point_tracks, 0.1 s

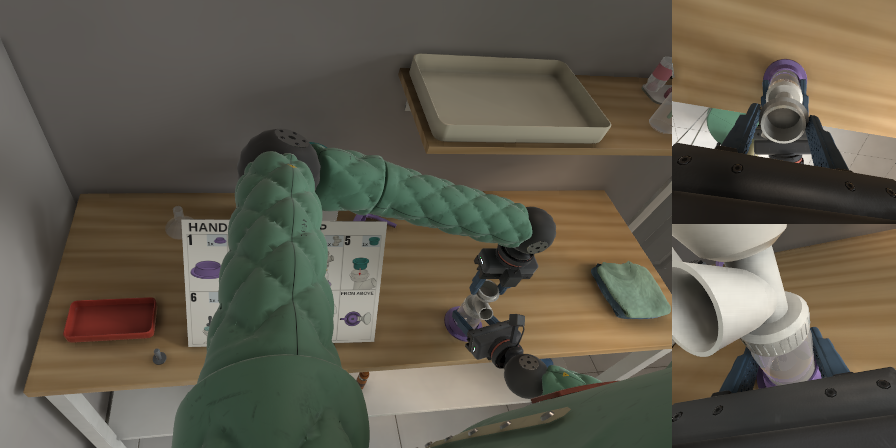R 321 215 1134, -34 -47 82, 94 -18 29, 56. L 337 142 1040, -13 63 77, 99 2 15, 54. Base. Camera 1014, 12 -63 -77
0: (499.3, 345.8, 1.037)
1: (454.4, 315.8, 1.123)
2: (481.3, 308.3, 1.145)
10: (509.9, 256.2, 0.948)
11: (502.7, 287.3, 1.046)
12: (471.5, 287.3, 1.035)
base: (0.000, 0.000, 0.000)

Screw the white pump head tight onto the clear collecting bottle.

0: (499.1, 345.9, 1.037)
1: (450.2, 316.9, 1.121)
2: (485.7, 307.3, 1.149)
10: (509.7, 256.1, 0.948)
11: (500.7, 287.1, 1.045)
12: (473.5, 287.4, 1.035)
